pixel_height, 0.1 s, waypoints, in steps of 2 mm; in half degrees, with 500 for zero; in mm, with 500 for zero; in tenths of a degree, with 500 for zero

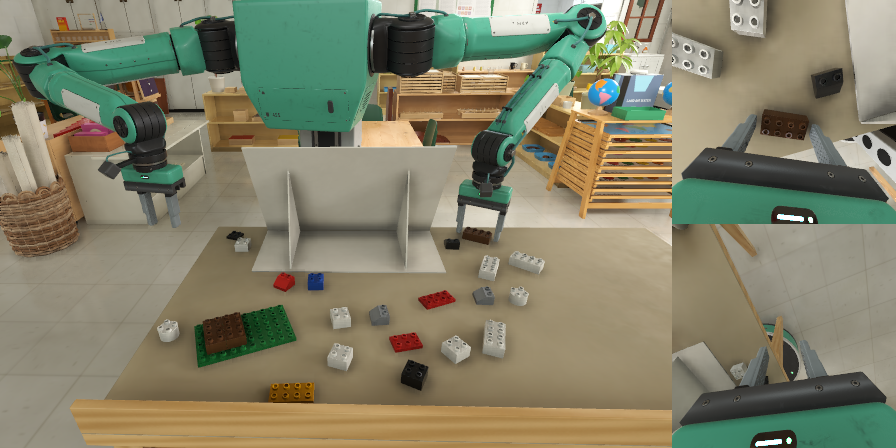R -376 364 751, 0 100 1, -98 0 22, 46. L 344 450 845, -1 100 0, -85 -1 53, 78. Base. Camera 1211, -1 45 89, 100 1 0

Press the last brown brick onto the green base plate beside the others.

R162219424500500500500 L477230381500499500472 B500500500
